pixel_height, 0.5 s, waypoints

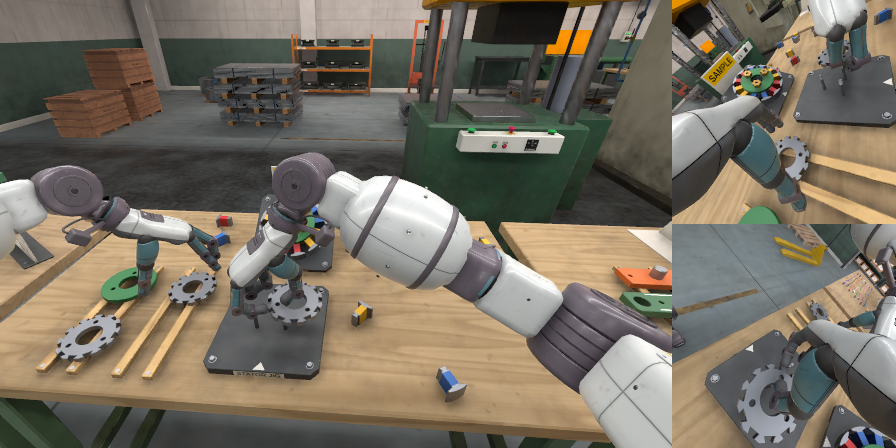R -119 436 414, 14 98 10, -95 17 -27, 13, tips 28 32 136, 33 76 136, 9 56 78. L -331 443 505, 0 100 -1, -81 0 -59, 119, tips 22 14 152, 30 -130 154, 6 -130 154. Base. Head 4 32. Camera 519, 0 53 85, 100 0 0

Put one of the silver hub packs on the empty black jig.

R247301083500494500487t502522487i497479488m500500500 L180274077500500500500 B500500500
